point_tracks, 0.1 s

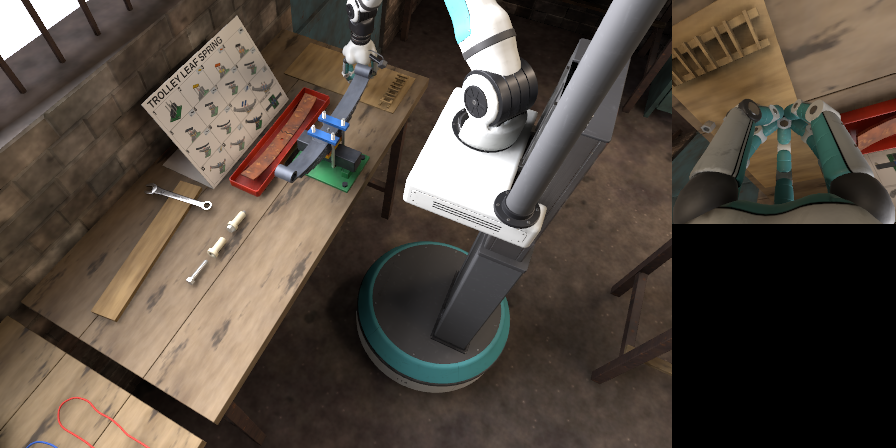R 74 -468 1478, 0 54 84, -98 -18 12, 13, tips 0 -14 146, 13 -5 145, 9 12 146, -9 12 146, -14 -5 145. Base. Camera 1923, 0 -53 -85
0: (359.1, 47.0, 1.377)
1: (362.7, 79.6, 1.476)
2: (352.6, 78.2, 1.480)
3: (0.000, -0.014, 0.146)
4: (0.013, -0.005, 0.145)
5: (0.009, 0.012, 0.146)
6: (-0.009, 0.012, 0.146)
7: (-0.014, -0.005, 0.145)
base: (0.000, 0.000, 0.000)

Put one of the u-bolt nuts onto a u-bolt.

0: (359.8, 32.1, 1.333)
1: (361.4, 66.4, 1.434)
2: (355.1, 65.6, 1.436)
3: (0.000, -0.005, 0.141)
4: (0.000, -0.001, 0.138)
5: (0.000, 0.001, 0.138)
6: (0.000, 0.000, 0.138)
7: (-0.002, 0.001, 0.138)
base: (0.000, 0.000, 0.001)
